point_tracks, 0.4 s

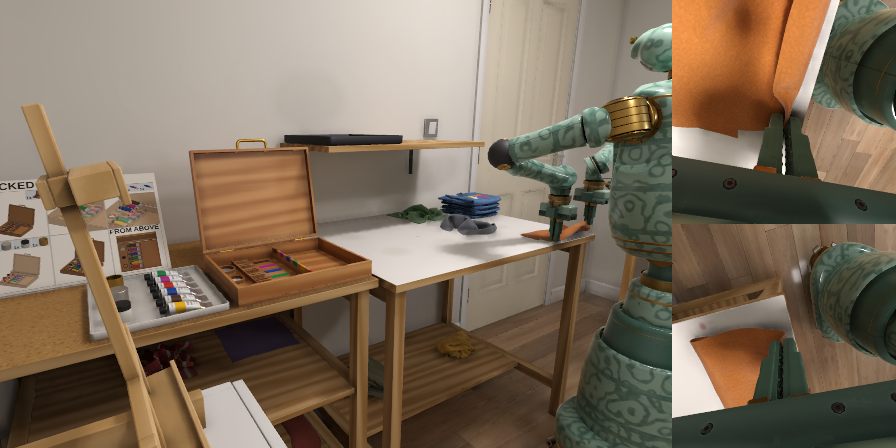R 943 -10 1532, 0 97 23, 50 20 -84, 2. L 771 48 1449, 0 97 23, 50 20 -84, 5. Base. Camera 397, 0 -97 -23
0: (592.2, 188.3, 1.504)
1: (584.6, 219.6, 1.541)
2: (590.5, 220.8, 1.523)
10: (557.7, 203.3, 1.422)
11: (557.0, 237.5, 1.438)
12: (550.2, 235.9, 1.459)
base: (0.000, 0.000, 0.000)

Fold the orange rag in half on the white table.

0: (591.0, 185.8, 1.508)
1: (583.7, 217.2, 1.544)
2: (589.1, 218.2, 1.527)
10: (555.5, 199.4, 1.424)
11: (554.1, 233.5, 1.443)
12: (548.8, 232.3, 1.460)
